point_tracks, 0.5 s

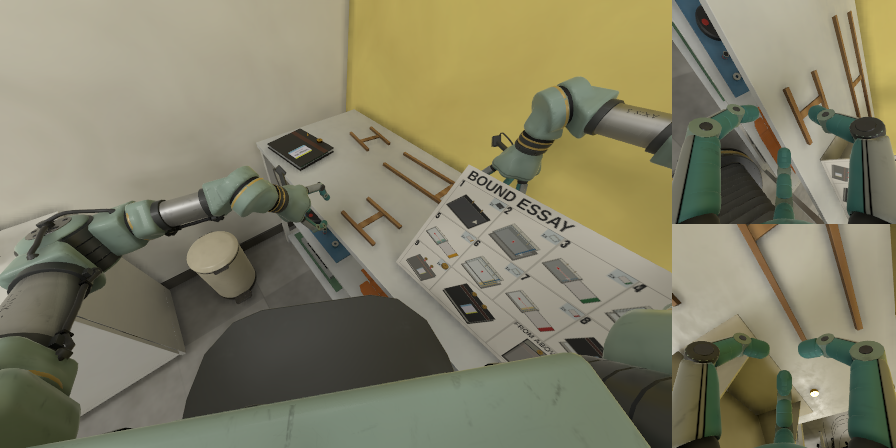R 419 -71 602, 0 63 78, 93 29 -24, 36, tips 0 -26 133, 22 13 133, -22 13 132. L -49 -40 621, 50 8 86, 53 -82 -23, 64, tips 0 40 146, 35 -20 147, -35 -20 147. Base. Head -8 51. Camera 1340, 0 -63 -78
0: (519.5, 158.6, 0.509)
1: (479.9, 194.1, 0.609)
2: (502.5, 199.4, 0.595)
3: (0.000, -0.026, 0.133)
4: (0.022, 0.013, 0.133)
5: (-0.022, 0.013, 0.132)
10: (287.5, 201.4, 0.518)
11: (325.0, 195.7, 0.612)
12: (309.6, 221.1, 0.631)
13: (0.000, 0.040, 0.146)
14: (0.035, -0.020, 0.147)
15: (-0.035, -0.020, 0.147)
base: (0.000, 0.000, 0.000)
head: (-0.141, 0.889)

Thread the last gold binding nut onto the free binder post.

0: (519.5, 158.7, 0.509)
1: (479.8, 194.1, 0.609)
2: (502.6, 199.5, 0.595)
3: (0.000, -0.027, 0.133)
4: (0.022, 0.012, 0.132)
10: (287.6, 201.4, 0.518)
11: (325.1, 195.8, 0.612)
12: (309.7, 221.1, 0.631)
13: (0.000, 0.040, 0.147)
base: (-0.120, -0.057, -0.028)
